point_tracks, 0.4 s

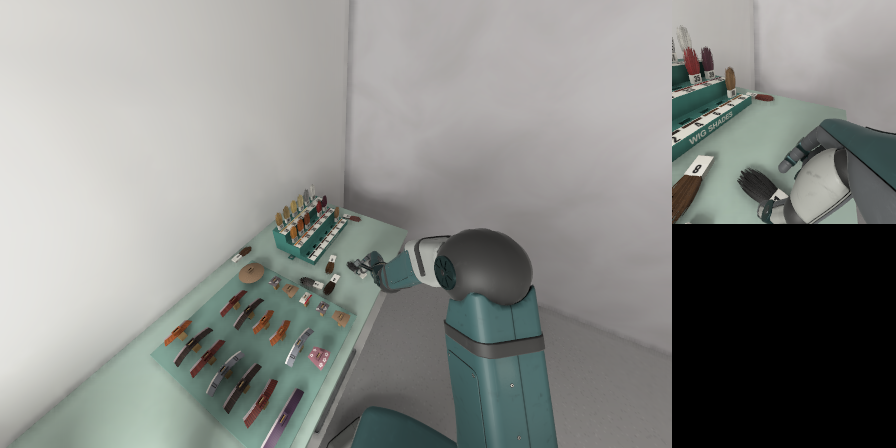R 92 161 847, -50 41 76, 49 -58 64, 23, tips 15 20 125, 15 74 126, 7 43 74. Base. Head 28 42. Camera 727, 0 -74 -67
0: (380.1, 255.9, 0.756)
1: (356.8, 269.6, 0.833)
2: (361.7, 261.5, 0.861)
3: (0.015, 0.020, 0.125)
4: (0.015, 0.074, 0.126)
5: (0.007, 0.043, 0.074)
base: (0.000, 0.000, 0.000)
head: (0.490, 0.732)

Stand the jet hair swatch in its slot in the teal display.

0: (380.3, 256.5, 0.759)
1: (357.1, 270.2, 0.836)
2: (362.0, 262.1, 0.864)
5: (0.007, 0.044, 0.073)
